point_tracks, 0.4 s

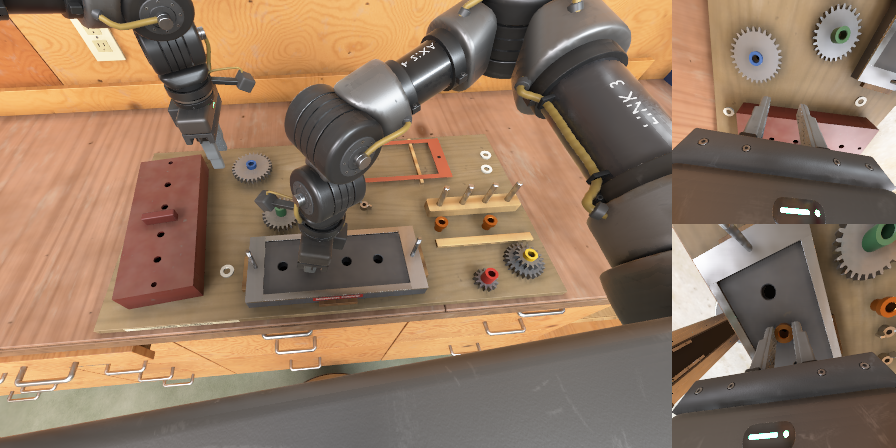R -45 64 554, -17 53 83, 7 -83 55, 23. L -227 -137 590, 0 55 84, 11 83 -54, 38. Base. Head -9 57. Camera 563, 0 -55 -84
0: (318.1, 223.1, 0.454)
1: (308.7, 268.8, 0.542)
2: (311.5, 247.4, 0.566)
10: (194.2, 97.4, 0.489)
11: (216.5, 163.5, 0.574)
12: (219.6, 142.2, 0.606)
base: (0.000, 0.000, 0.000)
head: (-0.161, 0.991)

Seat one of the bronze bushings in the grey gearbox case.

0: (318.3, 227.0, 0.461)
1: (309.8, 265.4, 0.556)
2: (311.0, 255.5, 0.567)
